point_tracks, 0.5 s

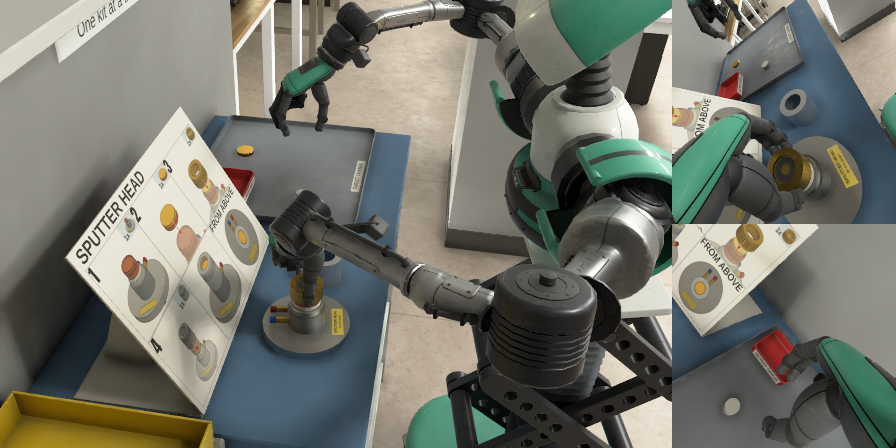R -66 -190 1348, -4 81 58, -97 11 -21, 50, tips 15 14 124, 23 79 125, 6 79 125, -10 40 66, -22 39 60. L -44 96 1069, -3 82 57, 9 57 -82, 44, tips 16 -18 124, 24 -76 125, 6 -77 125, -10 -42 57, -22 -42 51. Base. Camera 1643, 3 -81 -58
0: (301.6, 67.4, 1.278)
1: (318.6, 124.1, 1.355)
2: (283.2, 127.0, 1.340)
3: (0.015, 0.014, 0.124)
4: (0.023, 0.079, 0.125)
5: (0.006, 0.079, 0.125)
6: (-0.010, 0.040, 0.066)
7: (-0.022, 0.039, 0.060)
10: (306.7, 221.3, 1.000)
11: (307.3, 298.8, 1.043)
12: (305.2, 272.0, 1.095)
13: (0.016, -0.018, 0.124)
14: (0.024, -0.076, 0.125)
15: (0.006, -0.077, 0.125)
16: (-0.010, -0.042, 0.057)
17: (-0.022, -0.042, 0.051)
base: (0.000, 0.000, 0.000)

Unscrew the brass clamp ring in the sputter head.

0: (301.0, 67.8, 1.278)
1: (318.1, 124.4, 1.355)
2: (282.7, 127.3, 1.340)
4: (0.024, 0.079, 0.126)
6: (-0.010, 0.041, 0.066)
10: (306.5, 221.8, 0.999)
11: (318.5, 291.7, 1.057)
12: (293.4, 279.1, 1.080)
13: (0.017, -0.046, 0.117)
14: (0.023, -0.061, 0.122)
15: (0.006, -0.062, 0.121)
16: (-0.010, -0.042, 0.056)
